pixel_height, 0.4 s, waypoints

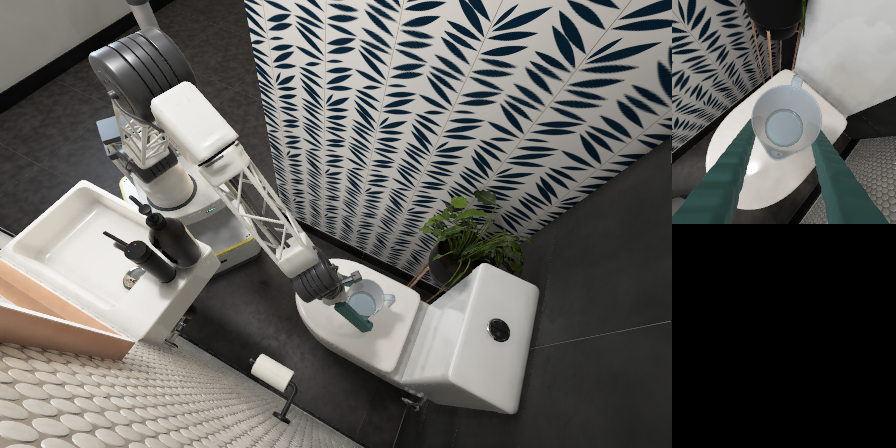R 153 1086 265, 39 92 7, 20 -1 -98, 114. Camera 1170, 5 88 47, 100 -6 0

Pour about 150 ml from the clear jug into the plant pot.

R365302135501505499492
